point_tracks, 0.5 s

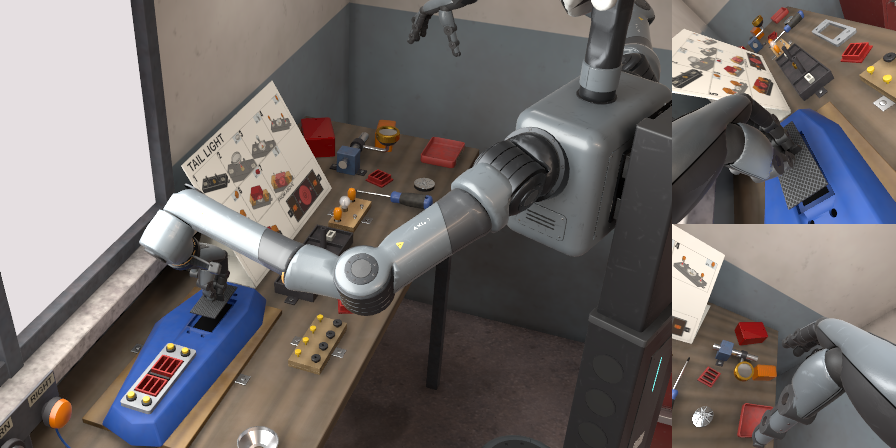R 224 -408 2067, -1 83 56, -74 -38 55, 96, tips 17 -13 122, 29 106 123, 6 107 125, -18 107 121. L -233 131 1728, 0 82 57, -37 53 -76, 0, tips 17 -42 122, 24 -58 124, 6 -57 124, -14 -43 57. Base. Camera 1181, 1 -83 -56
0: (437.5, -8.7, 2.000)
1: (454.8, 49.8, 2.035)
2: (413.7, 35.9, 2.099)
3: (0.017, -0.013, 0.122)
4: (0.029, 0.106, 0.123)
5: (0.006, 0.107, 0.125)
6: (-0.018, 0.107, 0.121)
10: (206.9, 241.1, 1.659)
11: (209.3, 295.5, 1.720)
12: (214.4, 289.3, 1.735)
13: (0.017, -0.042, 0.122)
14: (0.024, -0.058, 0.124)
15: (0.006, -0.057, 0.124)
16: (-0.014, -0.043, 0.057)
base: (0.000, 0.000, 0.000)

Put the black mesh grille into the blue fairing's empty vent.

0: (437.7, -8.8, 2.000)
1: (454.9, 49.7, 2.035)
2: (413.8, 35.8, 2.099)
10: (206.0, 243.1, 1.661)
11: (208.1, 297.5, 1.721)
12: (213.3, 291.3, 1.737)
13: (0.019, -0.058, 0.116)
14: (0.024, -0.048, 0.121)
15: (0.006, -0.051, 0.121)
